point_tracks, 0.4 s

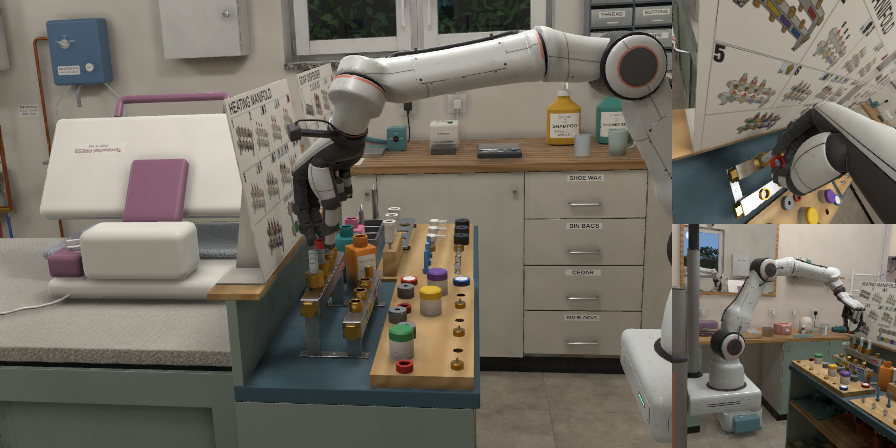R -24 19 1383, 8 97 25, -48 -18 86, 17, tips 21 44 177, 34 83 178, 9 82 178, -14 60 80, -31 60 72. Base. Camera 1435, -5 -97 -25
0: (315.1, 166.1, 1.353)
1: (325.9, 235.9, 1.367)
2: (316.1, 231.9, 1.399)
3: (0.021, 0.044, 0.177)
4: (0.034, 0.083, 0.178)
5: (0.009, 0.082, 0.178)
6: (-0.014, 0.060, 0.080)
7: (-0.031, 0.060, 0.072)
base: (0.000, 0.000, 0.000)

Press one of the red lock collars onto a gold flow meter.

0: (306.6, 165.9, 1.359)
1: (313.9, 234.7, 1.379)
2: (307.4, 232.3, 1.397)
3: (0.024, 0.071, 0.169)
4: (0.032, 0.071, 0.174)
5: (0.008, 0.070, 0.173)
6: (-0.015, 0.060, 0.079)
